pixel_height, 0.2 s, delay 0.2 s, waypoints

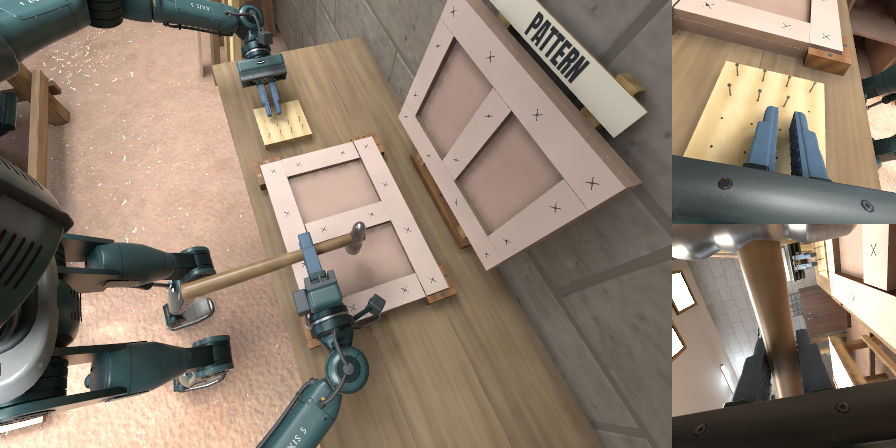R -27 515 208, -32 0 95, 0 100 0, 23. L -126 603 598, 29 51 -81, -94 0 -34, 13. Base. Camera 646, 4 90 43, 100 -5 0

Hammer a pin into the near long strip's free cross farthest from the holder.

R304243131499500499477 L275118036500500500500 B500500500
